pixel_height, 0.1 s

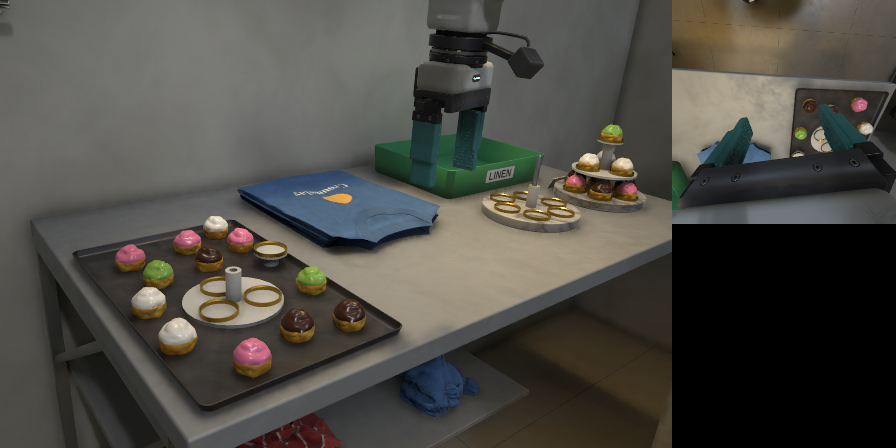R 141 184 686, 0 100 0, -62 0 -78, 94. Base. Camera 410, 2 36 93, 100 -5 0

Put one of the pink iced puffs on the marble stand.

R444166225 B532468500
